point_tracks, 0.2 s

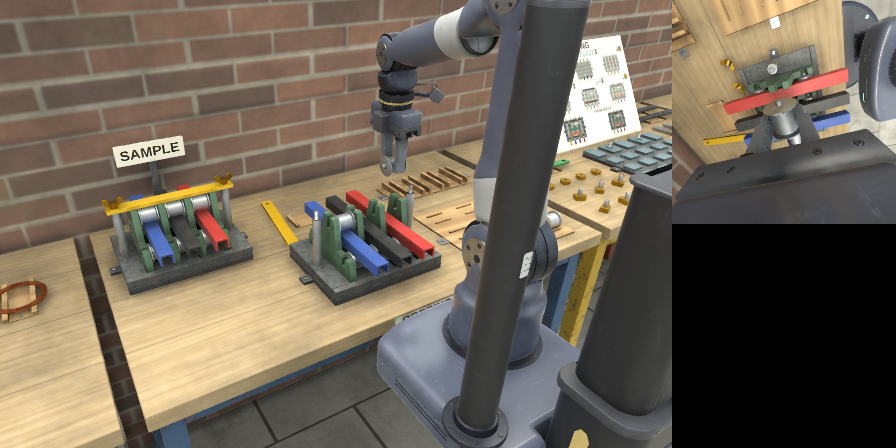R 118 -126 1051, 1 87 50, 50 43 -75, 33. Base. Camera 633, 0 -87 -50
0: (395.0, 105.8, 0.991)
1: (384.6, 158.2, 1.071)
2: (399.7, 166.9, 1.031)
base: (0.000, 0.000, 0.000)

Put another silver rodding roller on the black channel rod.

0: (375.1, 113.5, 0.979)
1: (370.2, 168.8, 1.046)
2: (375.6, 172.2, 1.031)
